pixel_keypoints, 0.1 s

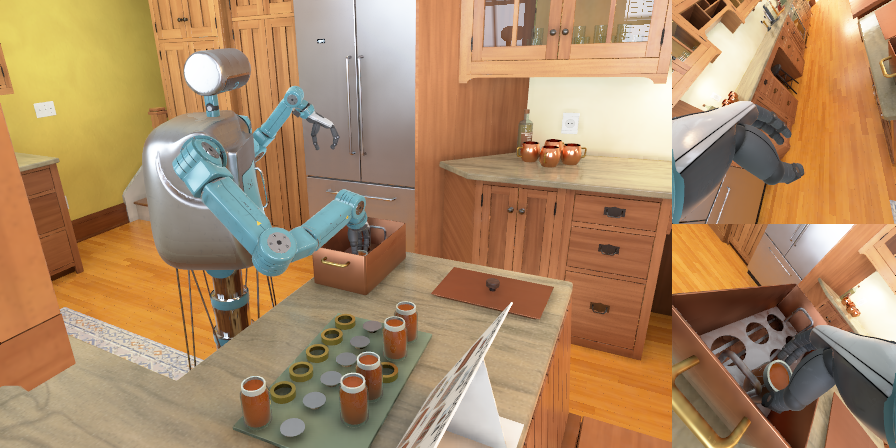R 72 89 1526, 7 93 35, 33 -35 88, 57, tips 14 10 124, 24 82 126, 7 82 126. L -43 -305 1957, 5 93 36, -99 10 -11, 44, tips 15 -18 124, 24 -76 125, 6 -76 126. Base. Camera 735, -5 -93 -36

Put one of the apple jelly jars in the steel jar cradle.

R520482497519544500525531495t500500500i500500500m500501500 L486337500479384500497382500t500500500i500500500 B500500500
